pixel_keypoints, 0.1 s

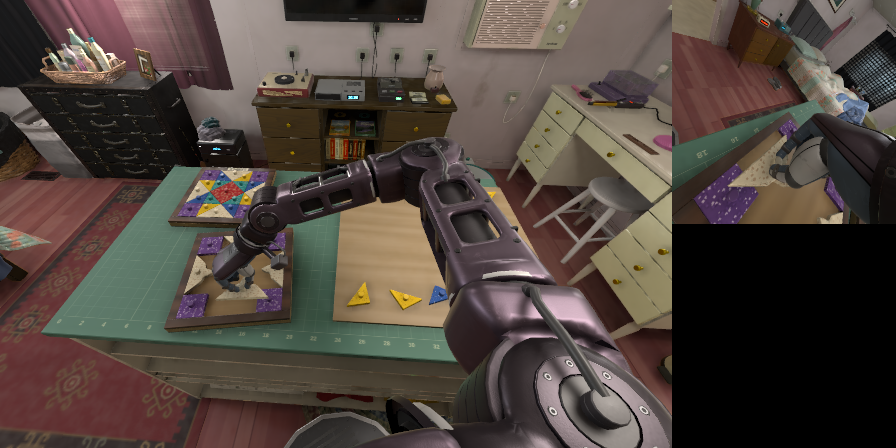R -196 129 540, 1 68 74, -94 26 -23, 3, tips 13 27 104, 13 48 106, 5 37 60, -8 34 53, -18 33 48. Base. Head -28 48. Camera 1419, 0 -67 -74

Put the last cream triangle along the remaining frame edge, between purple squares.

R369555501395602500387606502t500503500i500497499m500500500r500500500l500500500 B500500500
